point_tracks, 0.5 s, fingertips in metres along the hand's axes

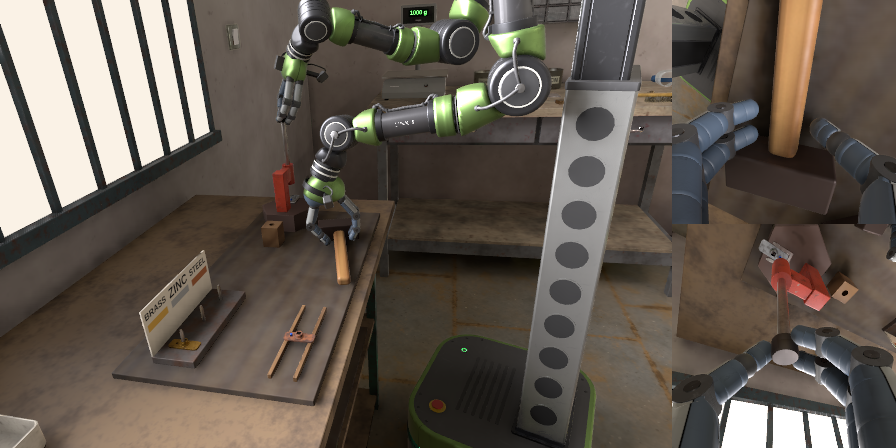R -130 -263 1114, -26 92 29, 36 37 -86, 13, tips 0 -17 145, 12 14 146, -12 13 146. L 7 25 1039, 28 87 41, -96 28 8, 42, tips 0 30 145, 12 -29 147, -12 -29 147. Base. Camera 1300, -6 -91 -42
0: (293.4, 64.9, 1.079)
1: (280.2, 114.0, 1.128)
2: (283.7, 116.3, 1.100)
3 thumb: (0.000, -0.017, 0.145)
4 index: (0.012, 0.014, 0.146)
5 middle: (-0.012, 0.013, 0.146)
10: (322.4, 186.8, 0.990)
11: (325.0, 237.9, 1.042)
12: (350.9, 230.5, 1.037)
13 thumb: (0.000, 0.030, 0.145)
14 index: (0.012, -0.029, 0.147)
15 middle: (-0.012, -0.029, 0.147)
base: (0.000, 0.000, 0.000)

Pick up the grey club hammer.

0: (295.7, 89.9, 1.103)
1: (283.3, 137.4, 1.146)
2: (285.4, 139.1, 1.129)
3 thumb: (0.000, -0.011, 0.143)
4 index: (0.012, 0.006, 0.144)
5 middle: (-0.012, 0.009, 0.144)
10: (322.3, 189.4, 0.992)
11: (324.9, 240.2, 1.044)
12: (350.7, 232.8, 1.039)
